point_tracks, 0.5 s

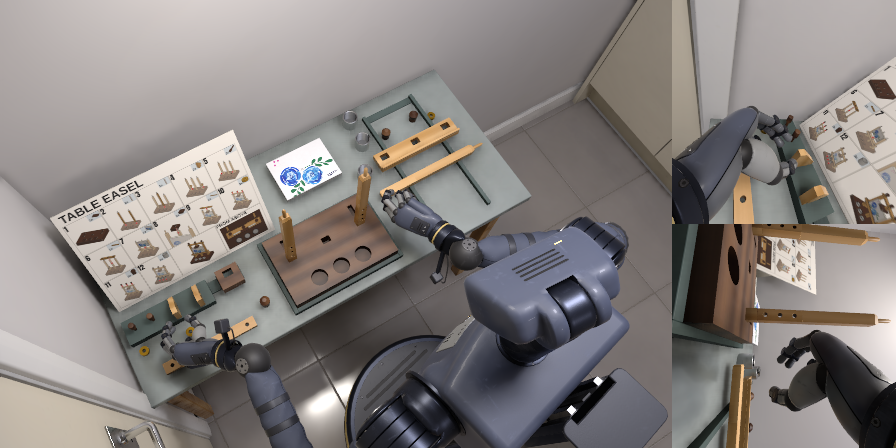R 155 -60 1437, -14 -61 78, -94 -17 -30, 36, tips 15 21 125, 23 72 125, 6 73 125, -10 41 66, -21 39 59. L -347 223 1333, -43 -47 77, 86 -46 20, 26, tips 15 -27 124, 24 -67 125, 6 -67 125, -10 -40 66, -21 -39 60. Base. Camera 1405, 1 -39 -92
0: (411.3, 228.9, 1.344)
1: (410.2, 200.0, 1.445)
2: (388.8, 195.7, 1.429)
3: (0.015, 0.021, 0.125)
4: (0.023, 0.072, 0.125)
5: (0.006, 0.073, 0.125)
6: (-0.010, 0.041, 0.066)
7: (-0.021, 0.039, 0.059)
10: (192.3, 358.0, 1.241)
11: (188.3, 318.1, 1.338)
12: (169.4, 328.2, 1.329)
13: (0.015, -0.027, 0.124)
14: (0.024, -0.067, 0.125)
15: (0.006, -0.067, 0.125)
16: (-0.010, -0.040, 0.066)
17: (-0.021, -0.039, 0.060)
base: (0.000, 0.000, 0.000)

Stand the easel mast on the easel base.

0: (416.1, 204.1, 1.354)
1: (418.5, 192.1, 1.470)
2: (398.9, 181.5, 1.459)
3: (0.015, 0.021, 0.124)
6: (-0.010, 0.041, 0.065)
10: (192.4, 358.1, 1.241)
11: (188.2, 318.2, 1.338)
12: (169.4, 328.3, 1.328)
14: (0.024, -0.068, 0.125)
15: (0.007, -0.067, 0.125)
16: (-0.011, -0.040, 0.066)
